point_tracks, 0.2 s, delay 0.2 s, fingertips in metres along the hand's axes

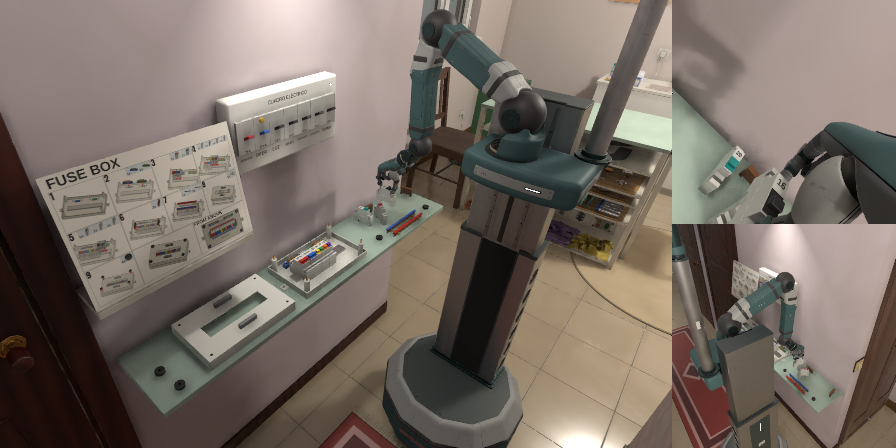R 189 -135 1586, 2 78 63, -73 -42 55, 25, tips 15 18 124, 15 72 125, 6 44 63. Base. Camera 936, 3 -83 -56
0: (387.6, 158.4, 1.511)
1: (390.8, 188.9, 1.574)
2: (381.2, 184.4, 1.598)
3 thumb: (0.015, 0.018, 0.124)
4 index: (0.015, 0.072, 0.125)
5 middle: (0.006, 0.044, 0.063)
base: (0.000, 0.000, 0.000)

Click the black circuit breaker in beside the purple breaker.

0: (392.1, 155.8, 1.525)
1: (392.9, 185.6, 1.591)
2: (386.7, 182.7, 1.607)
3 thumb: (0.017, 0.042, 0.118)
4 index: (0.018, 0.050, 0.119)
base: (0.121, 0.000, 0.000)
